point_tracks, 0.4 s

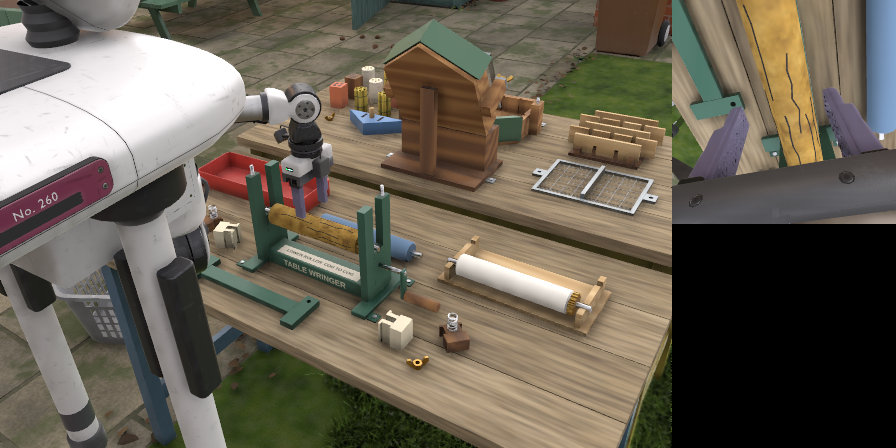R -51 -42 1343, 6 85 53, 59 -46 67, 64. Base. Camera 1636, -6 -84 -53
0: (305.7, 151.3, 1.279)
1: (298.3, 212.1, 1.314)
2: (322.8, 194.4, 1.371)
base: (0.000, 0.000, 0.000)

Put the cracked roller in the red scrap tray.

0: (313.1, 174.6, 1.302)
1: (305.7, 233.7, 1.338)
2: (329.6, 215.3, 1.394)
